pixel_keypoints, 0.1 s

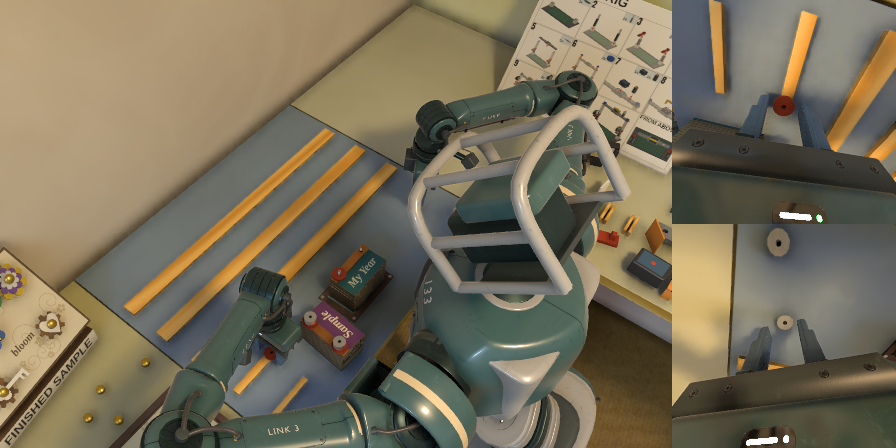R 181 -69 1340, -4 60 80, -14 79 -60, 35. L -118 230 1129, -3 61 79, -80 -49 35, 40. Base. Camera 1055, 3 -61 -79

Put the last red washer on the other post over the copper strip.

R591393500 L431638500426676498444697502 B500500500
